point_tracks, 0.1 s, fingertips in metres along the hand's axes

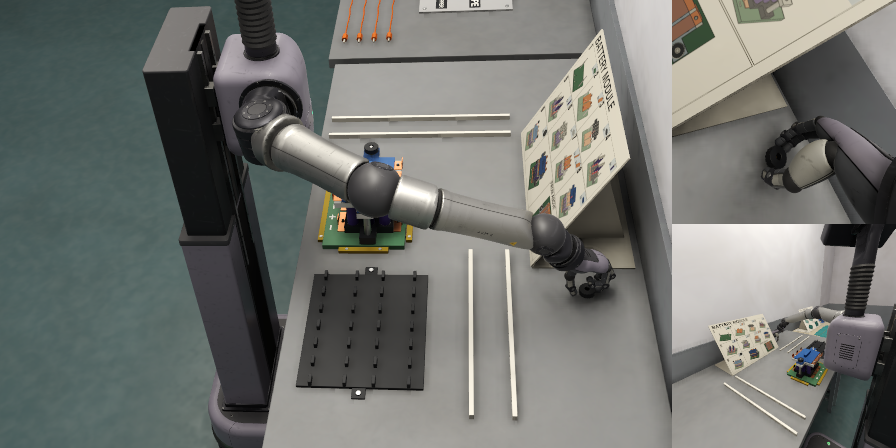R 455 116 1672, 10 74 67, 96 -24 12, 32, tips 13 17 104, 20 61 105, 5 62 105, -8 34 56. Base. Camera 1263, -9 -74 -67
0: (590.6, 238.8, 1.591)
1: (571.3, 290.0, 1.669)
2: (597.9, 283.0, 1.675)
3 thumb: (0.013, 0.017, 0.104)
4 index: (0.020, 0.061, 0.105)
5 middle: (0.005, 0.062, 0.105)
6 ring: (-0.008, 0.034, 0.056)
base: (0.000, 0.000, 0.000)

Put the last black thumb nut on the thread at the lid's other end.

0: (590.6, 238.8, 1.591)
1: (573.3, 289.5, 1.669)
2: (595.8, 283.5, 1.675)
3 thumb: (0.013, 0.020, 0.104)
4 index: (0.020, 0.056, 0.105)
5 middle: (0.005, 0.058, 0.105)
6 ring: (-0.008, 0.034, 0.055)
